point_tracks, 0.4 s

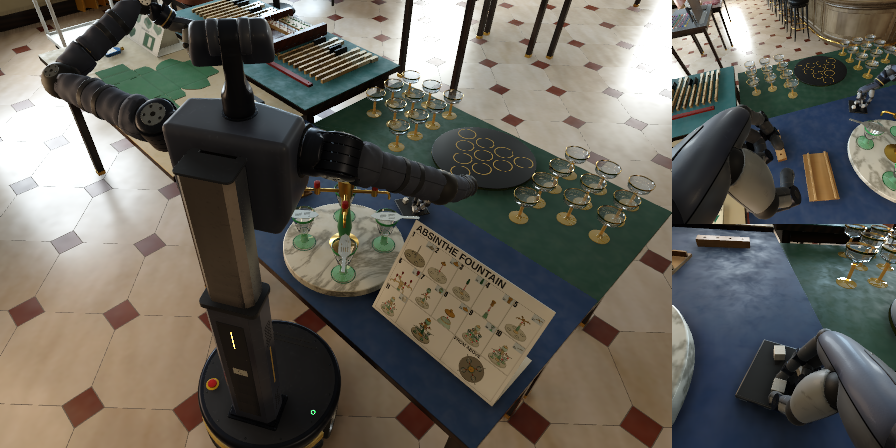R 285 -60 1742, -50 70 51, -25 -68 69, 4, tips 15 32 124, 16 59 126, 6 43 71, -10 40 63, -21 39 57. L -385 -498 1461, 34 87 36, -70 49 -52, 13, tips 17 -27 107, 18 -66 108, 6 -44 74, -10 -40 66, -22 -39 60. Base. Camera 1193, 2 -72 -70
0: (435.1, 181.1, 1.681)
1: (416.2, 208.4, 1.734)
2: (413.7, 204.0, 1.750)
3: (0.015, 0.032, 0.124)
4: (0.016, 0.059, 0.126)
5: (0.006, 0.043, 0.071)
6: (-0.010, 0.040, 0.063)
7: (-0.021, 0.039, 0.057)
10: (188.2, 15.4, 1.417)
11: (201.8, 58.1, 1.452)
12: (210.9, 54.7, 1.469)
13: (0.017, -0.027, 0.107)
14: (0.018, -0.066, 0.108)
15: (0.006, -0.044, 0.074)
16: (-0.010, -0.040, 0.066)
17: (-0.022, -0.039, 0.060)
base: (0.000, 0.000, 0.000)

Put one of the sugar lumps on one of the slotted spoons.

0: (436.5, 174.8, 1.661)
1: (417.0, 202.2, 1.715)
2: (415.0, 198.5, 1.729)
3: (0.015, 0.037, 0.123)
4: (0.016, 0.055, 0.125)
5: (0.006, 0.044, 0.067)
6: (-0.010, 0.041, 0.060)
7: (-0.021, 0.040, 0.054)
10: (188.2, 15.4, 1.417)
11: (201.7, 58.1, 1.452)
12: (210.9, 54.6, 1.469)
13: (0.017, -0.026, 0.107)
15: (0.006, -0.044, 0.073)
17: (-0.021, -0.039, 0.060)
